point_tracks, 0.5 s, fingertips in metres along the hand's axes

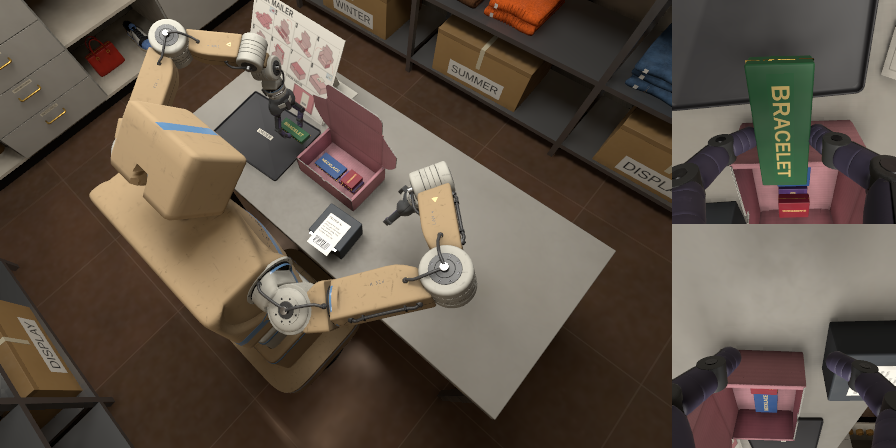R 171 -40 1073, -17 17 97, -68 69 -24, 64, tips 0 -41 146, 0 40 147. L -136 -308 1265, 24 52 82, 67 -70 24, 34, tips 0 24 146, 0 -26 146. Base. Camera 1125, -9 -40 -91
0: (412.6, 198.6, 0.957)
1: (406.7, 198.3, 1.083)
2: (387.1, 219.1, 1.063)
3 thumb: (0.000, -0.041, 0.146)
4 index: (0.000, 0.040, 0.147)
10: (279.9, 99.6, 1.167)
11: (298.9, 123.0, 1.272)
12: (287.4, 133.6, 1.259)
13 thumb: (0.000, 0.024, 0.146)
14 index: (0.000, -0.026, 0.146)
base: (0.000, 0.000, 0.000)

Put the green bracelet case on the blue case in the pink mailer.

0: (412.8, 198.8, 0.957)
1: (406.8, 198.5, 1.083)
2: (387.2, 219.3, 1.063)
3 thumb: (0.000, -0.040, 0.146)
10: (311.2, 120.6, 1.137)
11: (326.6, 144.3, 1.240)
12: (318.1, 152.3, 1.230)
13 thumb: (0.000, 0.010, 0.140)
14 index: (0.000, -0.002, 0.138)
